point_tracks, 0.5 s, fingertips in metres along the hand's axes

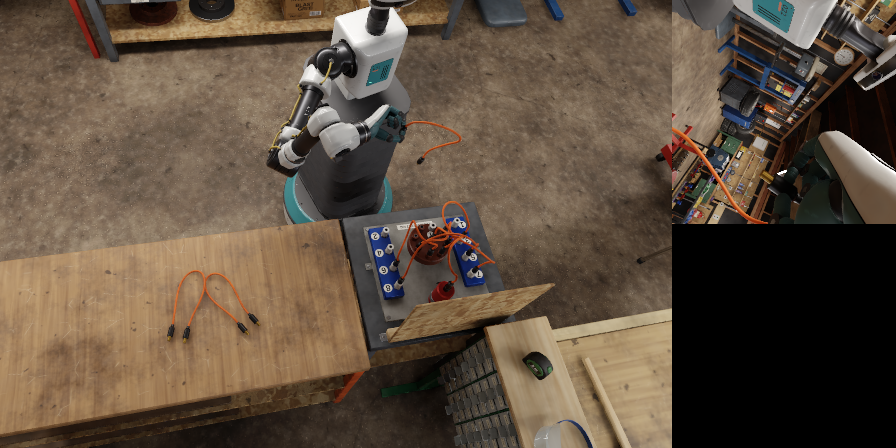R 197 -257 1369, 95 23 21, 12 -91 41, 2, tips 18 36 105, 18 61 107, 7 45 62, -10 43 56, -22 42 51. Base. Camera 2387, 10 -45 -89
0: (365.7, 117.7, 1.344)
1: (406.5, 132.8, 1.365)
2: (407.0, 126.2, 1.374)
3 thumb: (0.018, 0.036, 0.105)
4 index: (0.018, 0.061, 0.107)
5 middle: (0.007, 0.045, 0.062)
6 ring: (-0.010, 0.043, 0.056)
7 little: (-0.022, 0.042, 0.051)
base: (0.000, 0.000, 0.000)

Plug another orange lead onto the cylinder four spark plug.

0: (364.3, 122.2, 1.364)
1: (404.5, 136.7, 1.385)
2: (405.0, 130.7, 1.393)
3 thumb: (0.021, 0.061, 0.090)
4 index: (0.026, 0.031, 0.078)
7 little: (-0.021, 0.042, 0.051)
